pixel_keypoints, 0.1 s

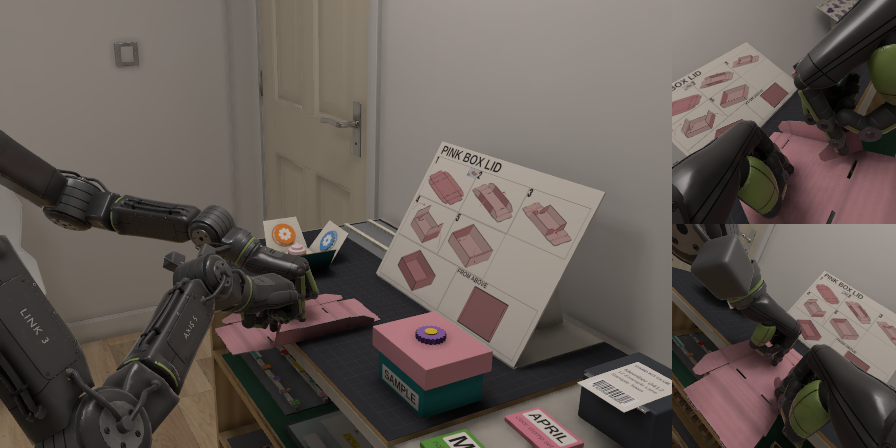R -102 169 1131, 13 78 62, 64 -54 54, 0, tips 21 44 81, 17 47 124, 6 44 75, -10 40 66, -22 39 60. L -61 160 1209, 34 93 16, -92 30 24, 0, tips 21 -44 80, 18 -46 124, 6 -43 75, -10 -40 66, -23 -39 59. Base. Camera 1362, 0 -95 -32

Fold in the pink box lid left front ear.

R432575498443659499451648499t500500500i499501500m500500500r500500500l500500500 L441548502459643502469639502t500500500i500497501m500500500r500500500l500500500 B500500500
